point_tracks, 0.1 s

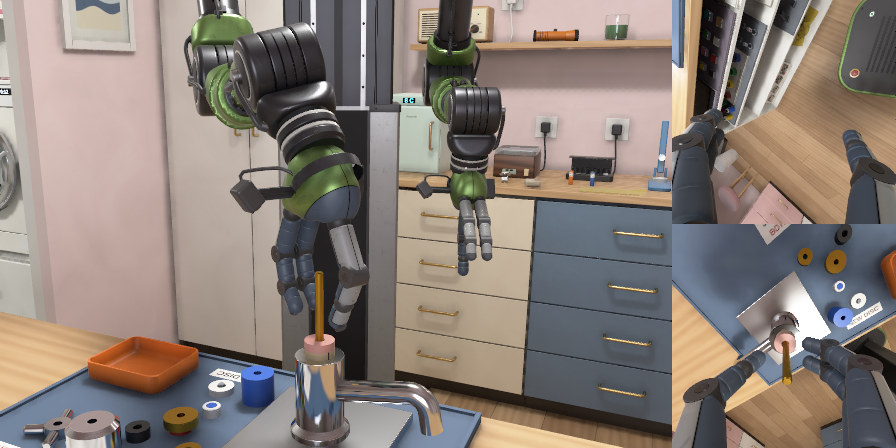R -15 78 637, 0 97 23, -57 -19 80, 40, tips 0 -29 145, 12 28 147, -12 28 147. L 214 56 1047, -2 97 -23, 3 23 97, 126, tips 0 75 145, 12 -74 147, -12 -74 147. Base. Camera 375, 0 -97 -22
0: (319.1, 180.6, 0.609)
1: (337.6, 312.5, 0.613)
2: (303.1, 295.0, 0.660)
3: (0.000, -0.029, 0.145)
4: (0.012, 0.028, 0.147)
5: (-0.012, 0.028, 0.147)
10: (467.3, 185.8, 1.074)
11: (462.3, 265.9, 1.118)
12: (477.8, 249.8, 0.976)
13: (0.000, 0.075, 0.145)
14: (0.012, -0.074, 0.147)
15: (-0.012, -0.074, 0.147)
base: (0.000, 0.000, 0.000)

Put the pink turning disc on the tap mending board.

0: (319.2, 212.3, 0.617)
1: (337.6, 342.6, 0.620)
2: (303.4, 323.1, 0.668)
3: (0.000, -0.030, 0.145)
10: (467.4, 185.8, 1.074)
11: (462.3, 265.8, 1.118)
12: (477.9, 250.0, 0.976)
